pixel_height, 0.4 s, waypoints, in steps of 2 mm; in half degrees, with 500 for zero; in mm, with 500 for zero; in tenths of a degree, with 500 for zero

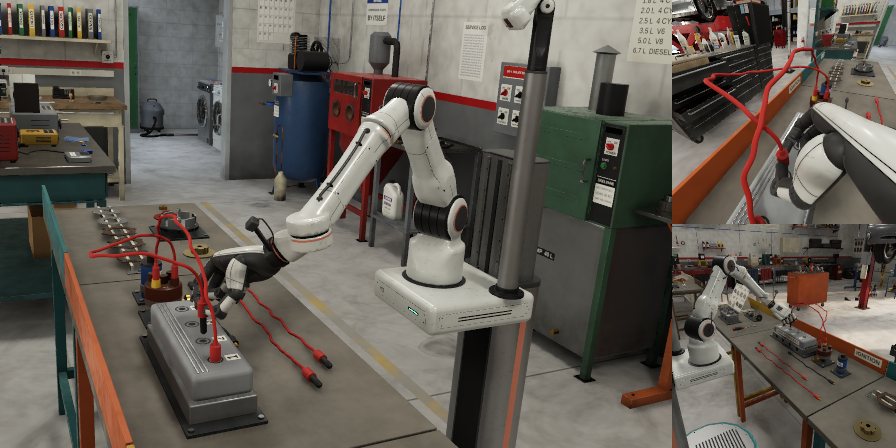R -245 576 1341, -48 80 -35, -58 0 81, 8, tips 24 43 155, 26 80 158, 9 64 89, -14 61 79, -31 59 72. Base. Camera 1622, 2 26 96, 100 -6 0

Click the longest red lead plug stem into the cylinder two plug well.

R201312523500500500492t501507498i501492496m500500500r500500499l501500500
